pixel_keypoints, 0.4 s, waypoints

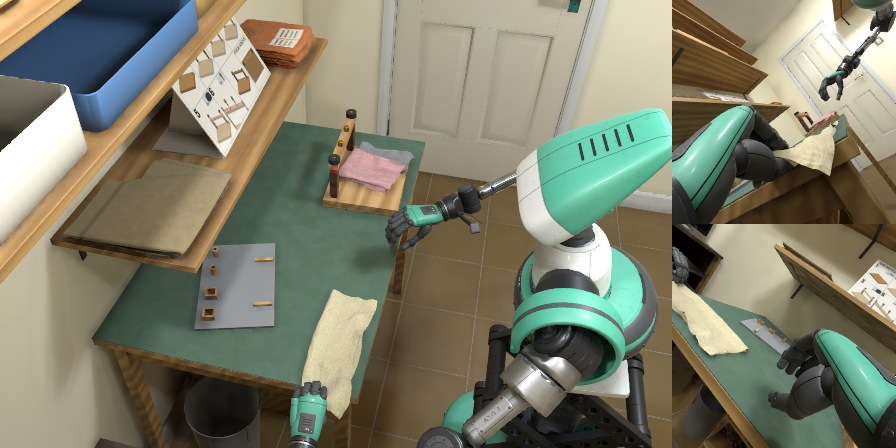R 169 53 1711, -56 72 42, -78 -28 -56, 29, tips 15 25 124, 21 69 125, 4 69 125, -12 69 121, -27 71 110. L -30 383 1460, 14 -22 97, -10 97 23, 0, tips 12 -37 126, 17 -50 125, 3 -49 126, -12 -47 121, -27 -49 109. Base. Camera 1286, 0 -74 -67

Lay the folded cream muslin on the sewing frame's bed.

R589480500567531499556525502t500499500i500500500m500500500r500500500l500500500 L478784499487750499487738499t505475490i502514495m501507496r500500500l500499500 B500500500
